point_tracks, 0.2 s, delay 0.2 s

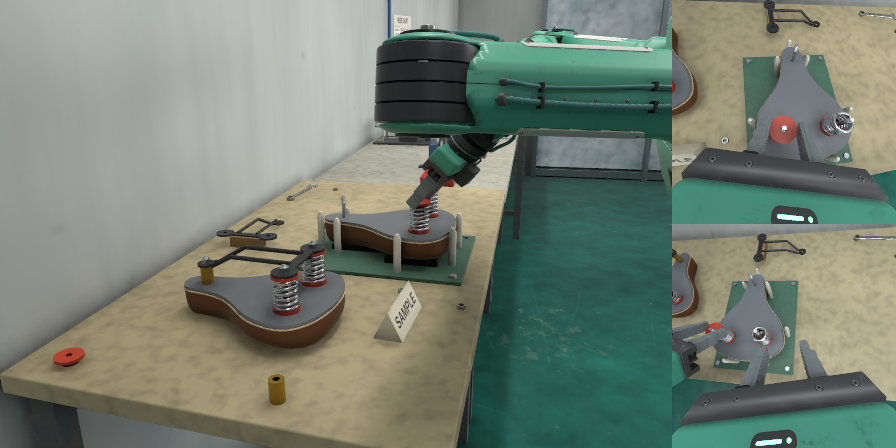R 245 -150 1161, -58 75 31, 10 -31 95, 46. L 153 -47 1043, -49 65 58, 57 -27 78, 38. Base. Camera 414, -3 -95 -31
0: (496.6, 99.9, 1.124)
1: (458.4, 151.7, 1.130)
2: (455.1, 145.5, 1.192)
10: (460.6, 149.2, 0.973)
11: (426.6, 193.3, 1.065)
12: (412.0, 200.8, 1.020)
base: (0.000, 0.000, 0.000)

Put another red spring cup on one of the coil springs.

0: (496.7, 99.9, 1.124)
1: (458.5, 151.7, 1.130)
2: (455.1, 145.5, 1.192)
10: (460.5, 150.6, 0.973)
11: (425.3, 195.2, 1.062)
12: (413.2, 201.5, 1.024)
